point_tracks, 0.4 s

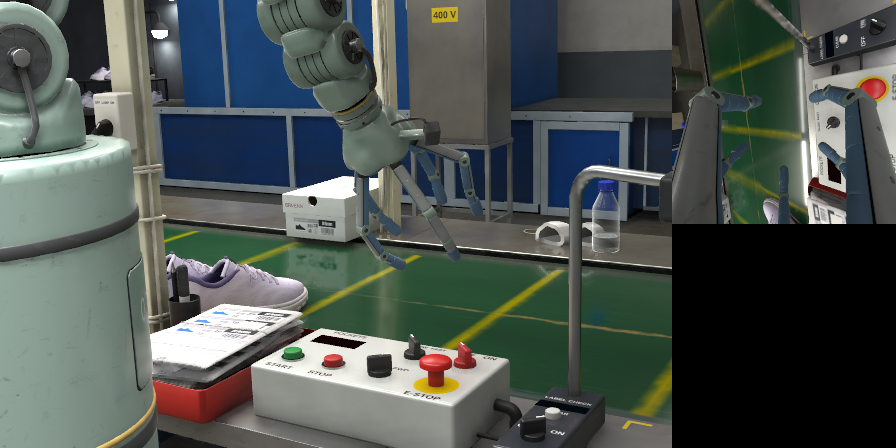R 127 7 1230, 49 71 51, -87 41 27, 113, tips 0 -62 191, 65 -21 191, 37 50 191, -37 51 191, -60 -19 192. Camera 1300, -5 -98 -21
0: (389.5, 161.1, 1.169)
1: (477.4, 207.8, 1.212)
2: (386.4, 248.8, 1.248)
3: (0.000, -0.062, 0.191)
4: (0.065, -0.021, 0.191)
5: (0.037, 0.050, 0.191)
6: (-0.037, 0.051, 0.191)
7: (-0.060, -0.019, 0.192)

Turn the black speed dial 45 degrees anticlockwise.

0: (389.8, 157.8, 1.168)
1: (479.5, 200.4, 1.212)
2: (389.9, 243.8, 1.251)
3: (0.000, -0.063, 0.191)
4: (0.060, -0.020, 0.191)
5: (0.036, 0.050, 0.191)
7: (-0.059, -0.019, 0.192)
